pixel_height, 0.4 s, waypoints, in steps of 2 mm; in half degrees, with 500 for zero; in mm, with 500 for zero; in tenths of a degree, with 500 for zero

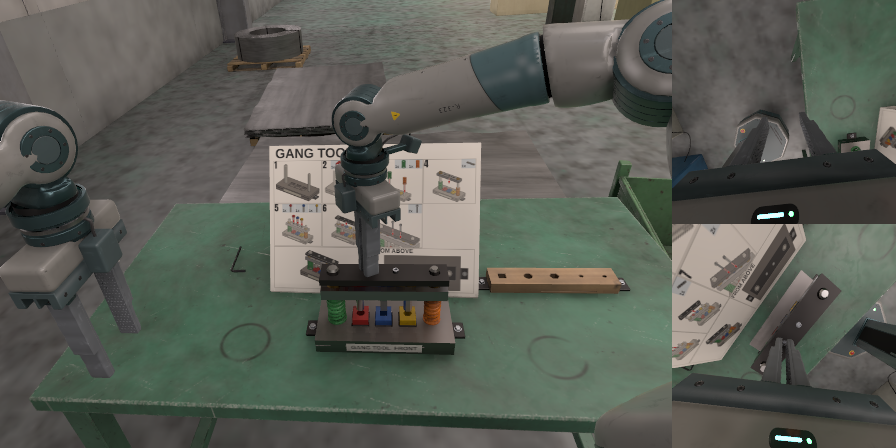R 21 471 596, 0 100 0, 39 0 -92, 8. L -295 398 377, -1 100 0, 9 0 100, 57. Base. Camera 1485, -4 54 84, 100 7 0

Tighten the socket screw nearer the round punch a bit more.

R369263507500565499492 L115343544 B500500500
